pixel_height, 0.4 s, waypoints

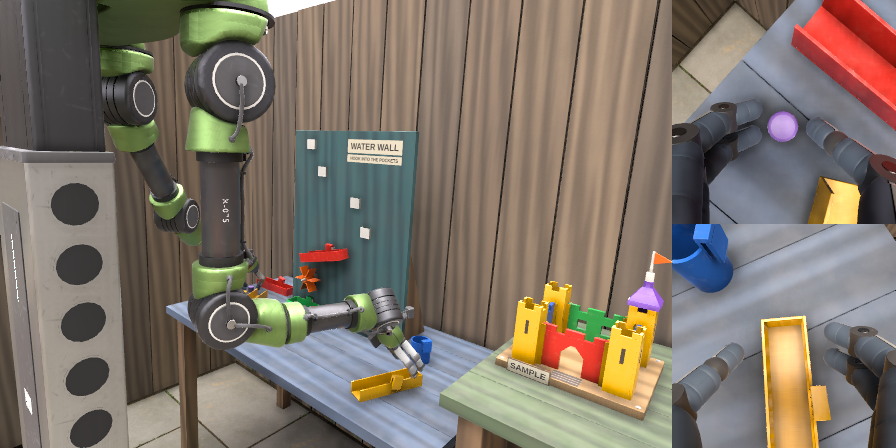R 195 526 981, 51 82 26, 45 0 -89, 63, tips 0 -41 146, 12 39 146, -12 40 147. L -316 566 1617, 5 91 42, 99 0 -12, 35, tips 0 27 145, 12 -26 147, -12 -25 146. Base. Camera 588, 1 18 98, 100 -4 0

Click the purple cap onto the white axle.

R405361063t500500500i500500500m500501500 L250286021500500500474t500486500i500513500m500511500 B500500500
